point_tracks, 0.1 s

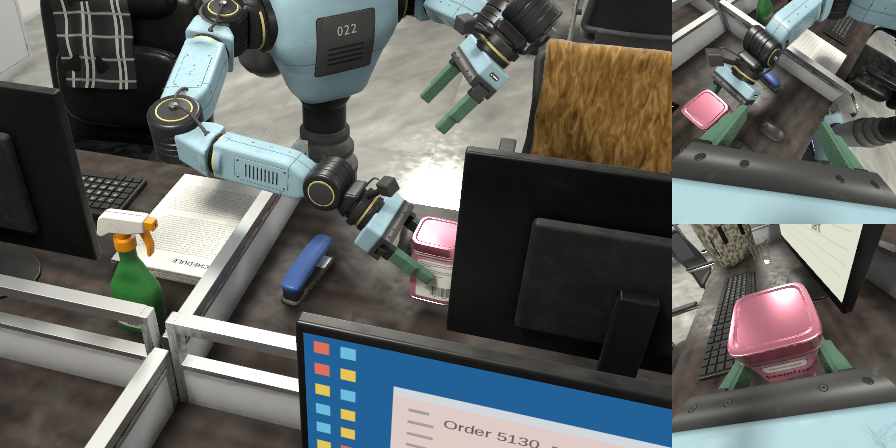R 156 58 1195, 80 59 1, -40 55 -74, 74. L 166 -189 1220, -66 65 37, -13 -59 80, 98. Camera 851, -1 -81 -59
0: (372.1, 214.8, 1.194)
1: (440.3, 242.4, 1.229)
2: (422.9, 276.3, 1.160)
10: (488.9, 54.5, 1.175)
11: (427.2, 92.3, 1.267)
12: (444.3, 125.5, 1.173)

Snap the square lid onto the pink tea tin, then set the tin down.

0: (380.1, 229.7, 1.199)
1: (447.1, 260.7, 1.227)
2: (429.4, 291.1, 1.167)
10: (488.5, 54.3, 1.175)
11: (426.8, 92.2, 1.267)
12: (444.0, 125.4, 1.173)
